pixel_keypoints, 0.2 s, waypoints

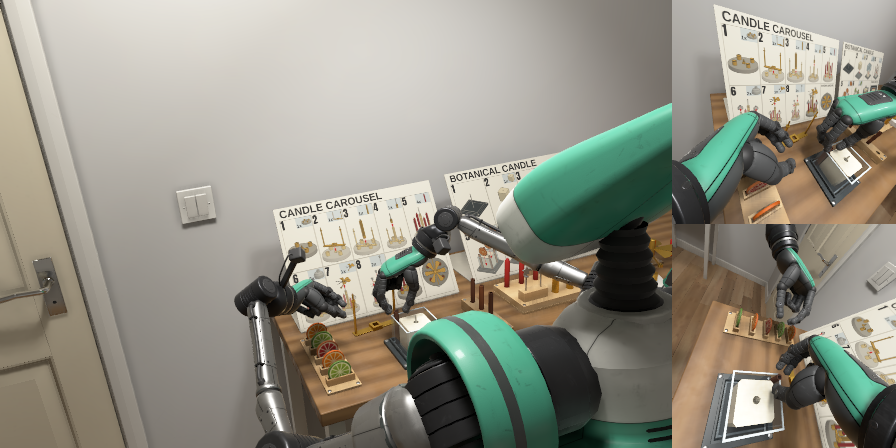R 132 178 1201, 3 95 30, -99 0 12, 21, tips 15 29 124, 24 65 126, 6 65 125, -10 42 63, -21 38 58. L 7 180 1173, 82 49 30, 14 34 -93, 16, tips 15 -31 124, 24 -62 125, 6 -62 125, -10 -40 66, -21 -39 60. Base. Camera 1561, -9 -93 -35

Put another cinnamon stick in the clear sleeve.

R567526494577605494555605495t500500500i500500500m500500500r500500501l500500500 L455587500504633497501619502t500500500i500500500m500500500r500500500l500500500 B500500500
